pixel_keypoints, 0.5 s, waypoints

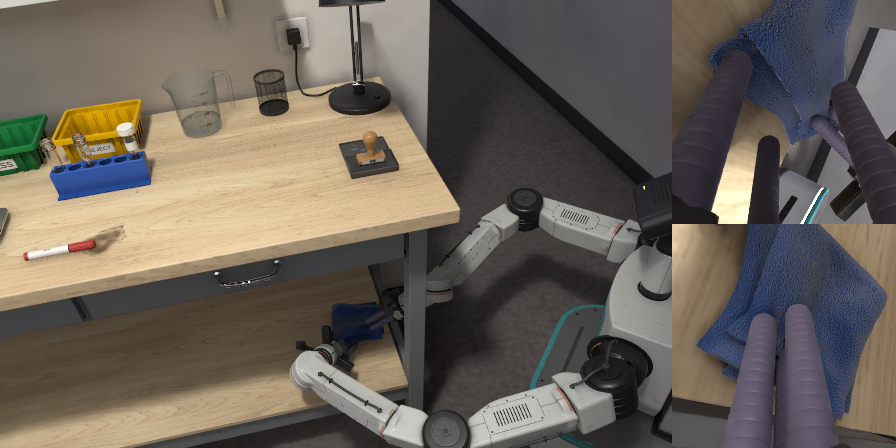R 109 303 1687, -73 50 46, -68 -58 -45, 10. L 23 348 1654, 39 -13 91, -8 -99 -11, 61. Camera 1605, -9 -77 -64

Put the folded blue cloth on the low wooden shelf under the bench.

R564614493535643492531638494 L491694501506651501508695501
